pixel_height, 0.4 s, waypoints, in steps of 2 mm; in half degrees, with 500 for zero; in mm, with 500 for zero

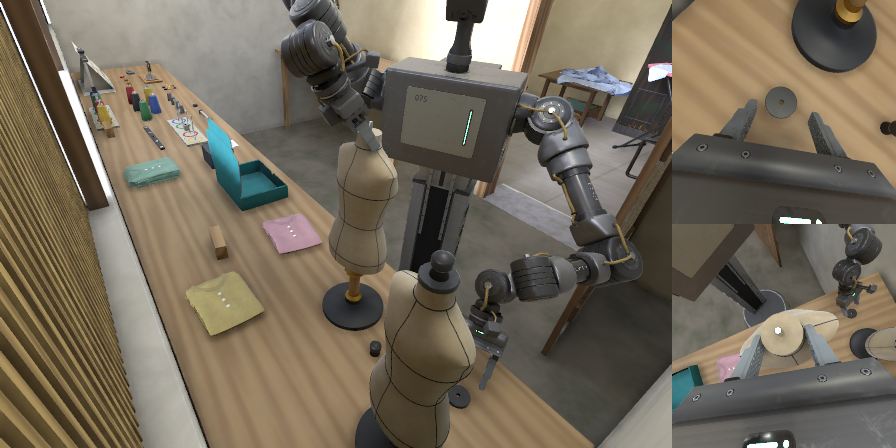R 69 306 729, 53 82 21, 38 -1 -93, 57. L 301 752 486, -30 81 -50, -86 0 52, 72. Camera 1582, 1 58 81, 100 -2 0

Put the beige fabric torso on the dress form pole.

R363144630501500500490 L463373415
